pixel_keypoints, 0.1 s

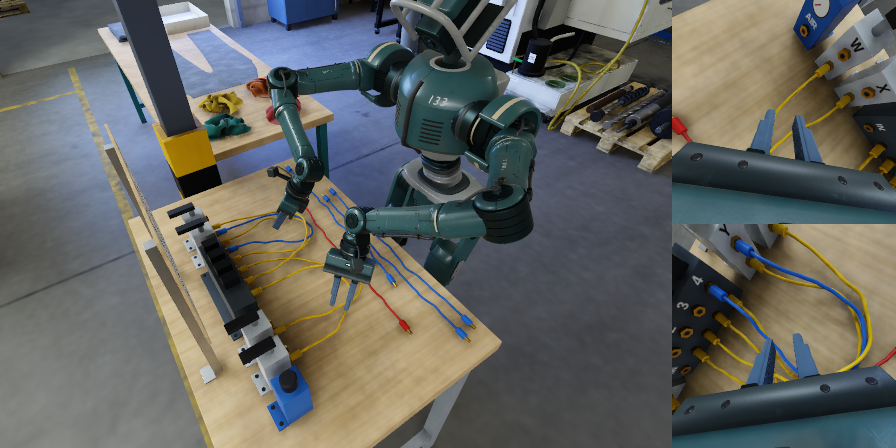R -168 -7 1106, -48 64 60, 16 -60 78, 25. L 10 186 900, -22 94 27, -96 -27 12, 25. Base. Camera 870, -2 -71 -70

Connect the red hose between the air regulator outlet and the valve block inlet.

R461444524442488533449475529 L522544511506613505524617510
